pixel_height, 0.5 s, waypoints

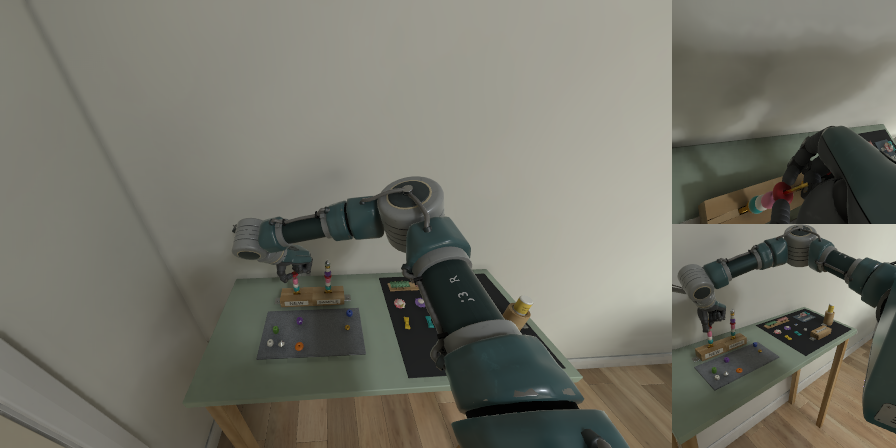R -117 470 469, 0 100 0, 67 0 74, 7, tips 17 31 106, 18 61 108, 6 44 64, -10 42 57, -21 41 52. Base. Camera 572, 0 53 85, 100 0 0

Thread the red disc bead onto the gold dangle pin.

R295278093500500500498t499501499i501498499m500500500r500500500l500500500 B500500500
